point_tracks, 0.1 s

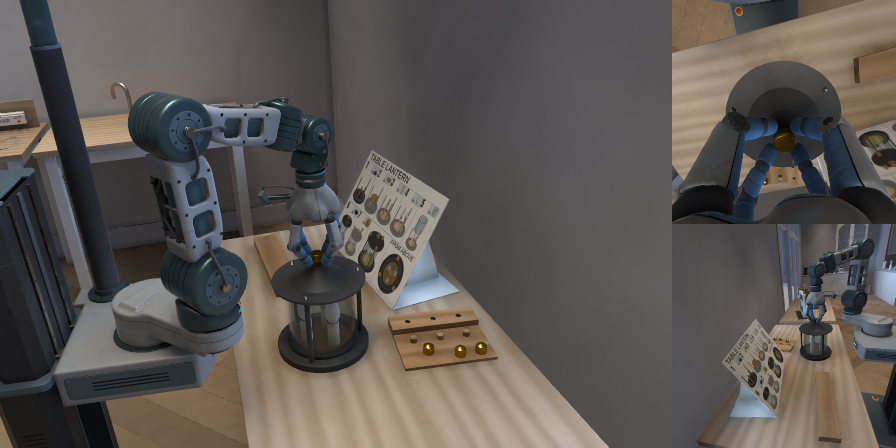R -41 63 1173, 5 90 44, 68 -35 64, 32, tips 0 -25 158, 25 0 158, 0 26 158, -25 0 157. Base. Camera 785, -5 -90 -43
0: (311.5, 200.5, 1.120)
1: (306.6, 258.1, 1.156)
2: (324.1, 248.5, 1.190)
3: (0.000, -0.025, 0.158)
4: (0.025, 0.000, 0.158)
5: (0.000, 0.026, 0.158)
6: (-0.025, 0.000, 0.157)
base: (0.000, 0.000, 0.000)

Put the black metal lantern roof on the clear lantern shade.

0: (311.5, 200.5, 1.121)
1: (305.2, 258.9, 1.154)
2: (325.4, 247.8, 1.192)
3: (0.000, -0.029, 0.158)
4: (0.030, 0.000, 0.158)
5: (0.000, 0.029, 0.158)
6: (-0.028, 0.000, 0.158)
